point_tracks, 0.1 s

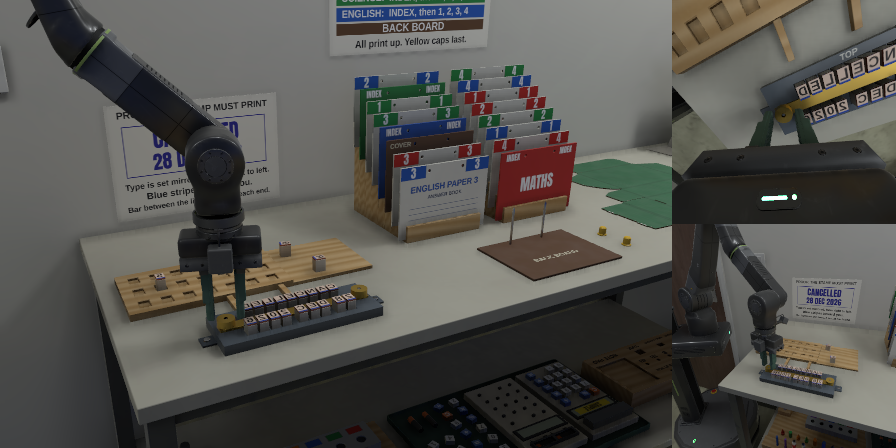R -159 123 921, 0 93 36, 99 -5 13, 31. Base. Camera 1343, 0 -93 -36
0: (218.9, 231.3, 0.878)
1: (206.5, 309.9, 0.918)
2: (242.5, 307.4, 0.925)
base: (0.000, 0.000, 0.000)

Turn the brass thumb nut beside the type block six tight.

0: (218.3, 231.3, 0.878)
1: (207.6, 313.8, 0.907)
2: (239.8, 303.7, 0.935)
